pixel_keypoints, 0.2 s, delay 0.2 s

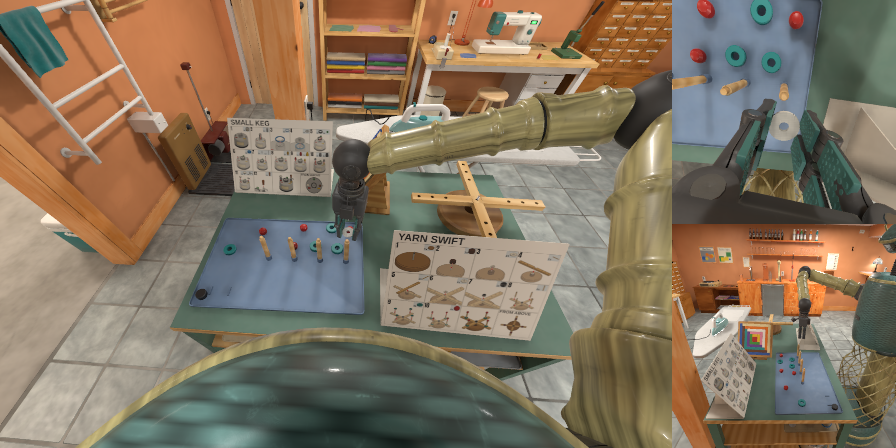R 35 13 714, 0 64 77, 97 19 -16, 29. Base. Head 3 50. Camera 1566, 0 -64 -77

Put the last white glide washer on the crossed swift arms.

R548436527536481523549486523 B500500500
